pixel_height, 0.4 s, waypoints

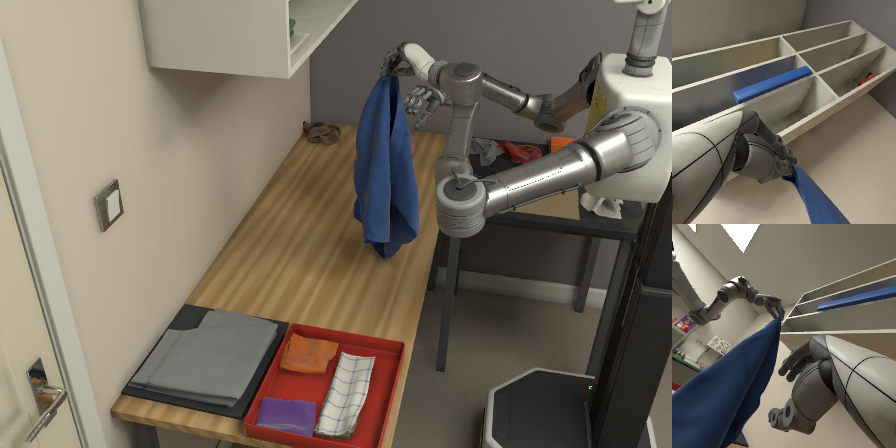R 243 812 1919, -53 51 -68, -32 -86 -39, 49, tips 13 18 134, 25 83 135, 6 83 135, -12 83 131. L 140 579 1671, -60 57 55, 42 82 -39, 0, tips 18 -46 135, 27 -56 136, 8 -53 134, -11 -51 132. Base. Camera 1195, 0 53 85, 100 0 0

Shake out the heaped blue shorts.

R415117383500500500501t500500500m500500500r500500500 L390069616t507454473i491527486m498512494r500500499 B500500500
